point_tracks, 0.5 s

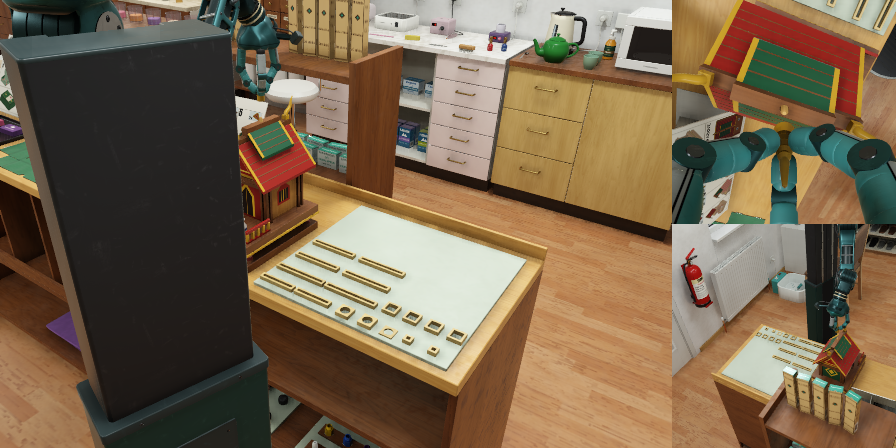R -175 -314 1332, -2 86 50, -71 34 -61, 8, tips 0 -12 151, 11 6 152, -10 6 152. Base. Camera 1627, 2 -87 -50
0: (256.5, 33.4, 1.271)
1: (263.9, 85.7, 1.340)
2: (254.2, 88.1, 1.323)
3: (0.000, -0.012, 0.151)
4: (0.011, 0.006, 0.152)
5: (-0.010, 0.006, 0.152)
base: (0.000, 0.000, 0.000)

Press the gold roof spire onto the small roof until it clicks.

0: (258.7, 47.3, 1.285)
1: (263.4, 98.7, 1.352)
2: (256.6, 100.4, 1.339)
3: (0.000, -0.003, 0.147)
4: (-0.001, -0.003, 0.145)
5: (0.002, -0.002, 0.145)
